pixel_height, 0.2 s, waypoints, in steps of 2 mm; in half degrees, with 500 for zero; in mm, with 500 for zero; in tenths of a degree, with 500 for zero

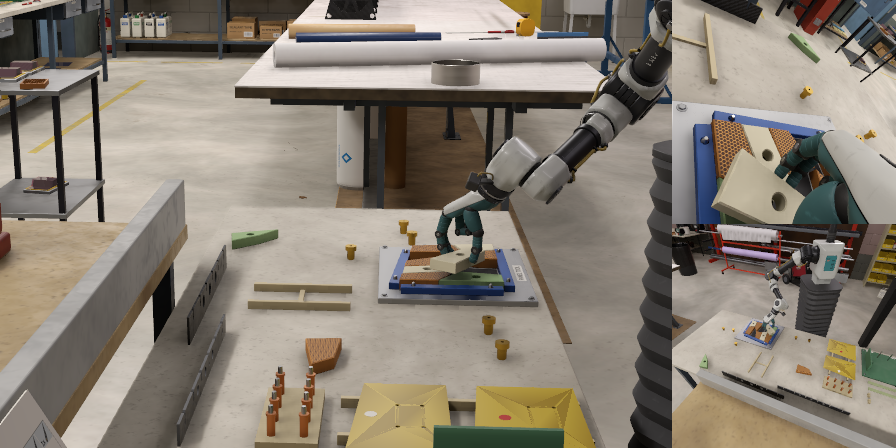R 244 617 2021, 0 100 -1, -73 0 68, 45, tips 15 16 125, 24 76 125, 6 75 125, -10 40 64, -22 39 58. Base. Camera 1473, 0 27 96, 100 -1 0

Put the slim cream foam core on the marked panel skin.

R464245428501558499498t500502500i500499500m500499500r500500500l501500501 B500500500
